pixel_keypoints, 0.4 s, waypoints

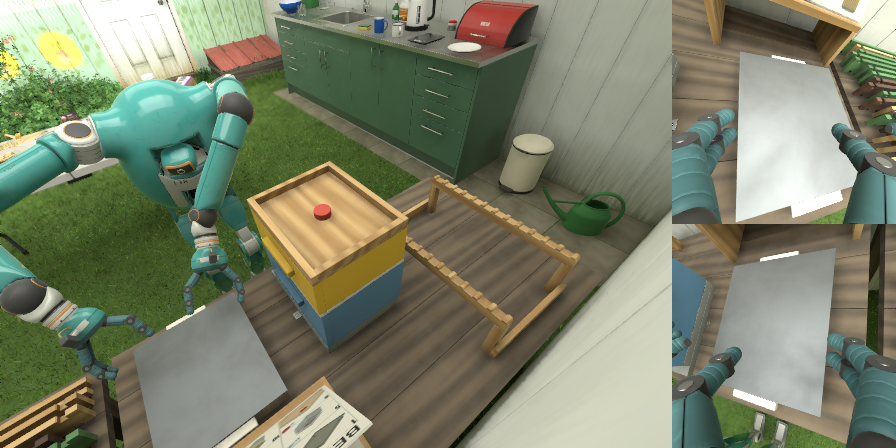R -490 303 709, 65 66 39, -61 75 -24, 95, tips 0 -57 146, 12 55 147, -12 55 146. L -316 208 790, 19 98 -9, -88 13 -45, 107, tips 0 63 145, 12 -62 146, -12 -62 147. Base. Camera 1528, -8 -71 -70

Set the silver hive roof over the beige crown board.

R269707532333709533295775530t500499500i500500500m500500500 L392595527377670531422651525t500500501i500500500m500500500 B500500500
